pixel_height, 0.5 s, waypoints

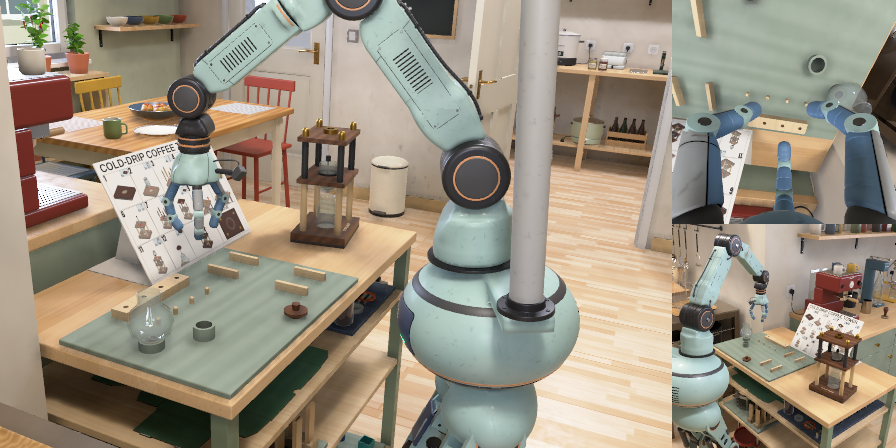R -250 449 1235, 1 100 1, -70 1 -71, 59, tips 0 -38 146, 33 19 147, -32 19 147. Base. Camera 657, 1 33 94, 100 -4 0

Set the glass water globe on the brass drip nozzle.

R148277152500473500499t500500500i499500500m500499500
